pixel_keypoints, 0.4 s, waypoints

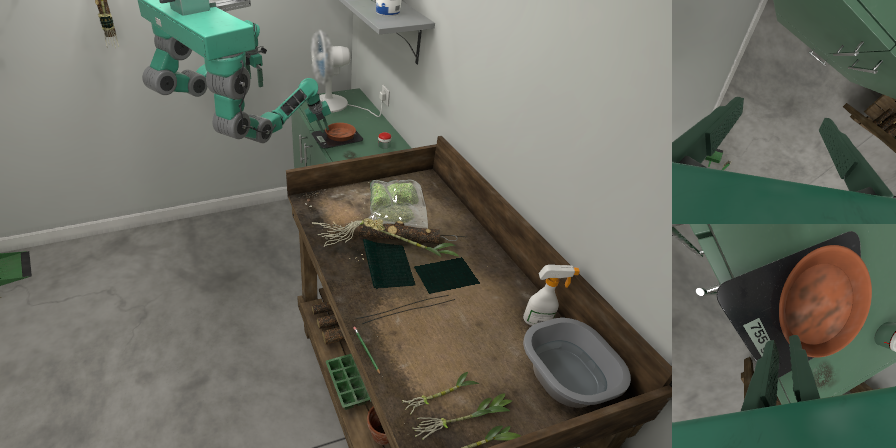R -51 -449 2440, 31 67 68, 91 -41 -1, 16. L -404 -713 2512, 0 78 63, 61 50 -61, 104. Base. Camera 2047, 0 -78 -63

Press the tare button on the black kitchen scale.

R485334489486368487490367488 L416250500 B500500500
